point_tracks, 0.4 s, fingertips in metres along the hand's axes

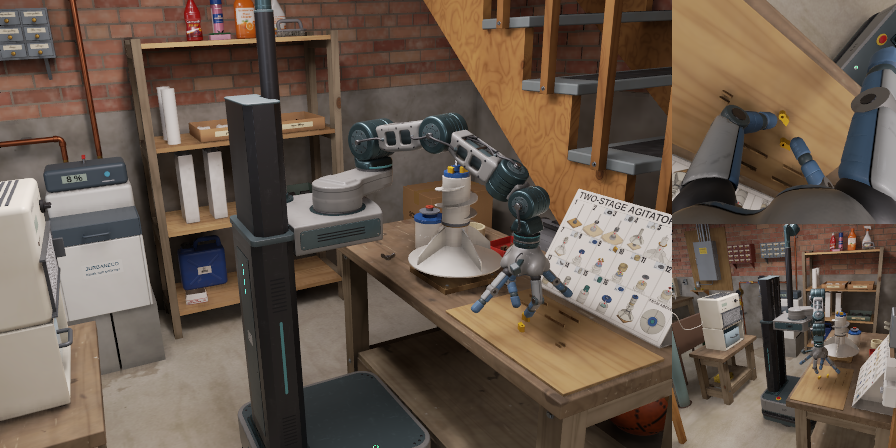R 452 199 1400, 4 95 31, -25 -29 92, 32, tips 0 -26 157, 124 0 138, 0 26 157, -124 0 138. Base. Camera 712, -5 -95 -31
0: (524.3, 259.1, 1.362)
1: (527.5, 309.7, 1.375)
2: (515.6, 300.5, 1.424)
3 thumb: (0.000, -0.026, 0.157)
4 index: (0.124, 0.000, 0.138)
5 middle: (0.000, 0.026, 0.157)
6 ring: (-0.124, 0.000, 0.138)
base: (0.000, 0.000, 0.000)

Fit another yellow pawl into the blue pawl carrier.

0: (523.9, 273.3, 1.374)
1: (526.8, 323.5, 1.387)
2: (515.6, 313.7, 1.436)
